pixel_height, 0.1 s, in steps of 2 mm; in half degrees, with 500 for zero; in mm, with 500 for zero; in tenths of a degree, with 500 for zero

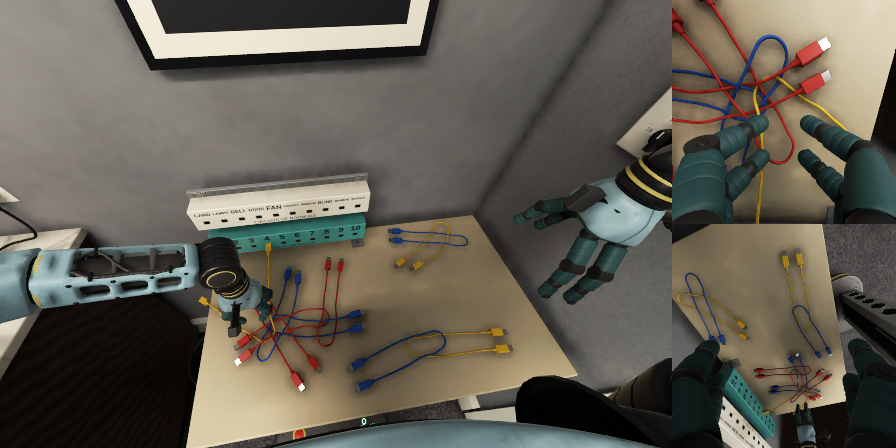R 322 328 212, -17 99 3, -18 0 -98, 112, tips 19 -66 131, 19 66 131, -19 66 131, -19 -66 131. L -198 594 220, 0 100 0, -99 0 -15, 27, tips 19 22 131, 19 -22 131, -19 -22 131, -19 22 131. Base. Camera 1450, 0 77 63, 100 0 0

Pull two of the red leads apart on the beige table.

R542251561500500500500t500500500i500500500m500500500r500500500 L251310428500500500500t500501500i500500500m500500500r500500500 B500514501
